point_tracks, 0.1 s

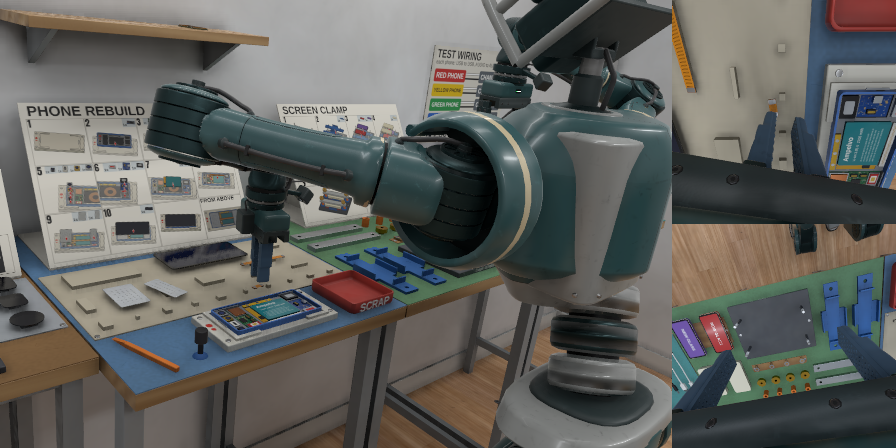R 319 -159 1215, -11 94 31, -73 13 -67, 110. L -132 83 1067, -11 95 30, 48 32 -82, 18. Base. Camera 460, 11 -94 -31
0: (507.9, 81.3, 1.178)
1: (513.4, 141.4, 1.259)
2: (476.8, 144.1, 1.172)
10: (264.2, 205.1, 1.030)
11: (263.3, 275.1, 1.051)
12: (255.0, 266.8, 1.082)
base: (0.000, 0.000, 0.000)

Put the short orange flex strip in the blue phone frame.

0: (508.0, 81.1, 1.178)
1: (513.5, 141.2, 1.258)
2: (476.8, 144.0, 1.172)
10: (262.1, 207.0, 1.042)
11: (264.1, 275.7, 1.067)
12: (250.6, 268.4, 1.091)
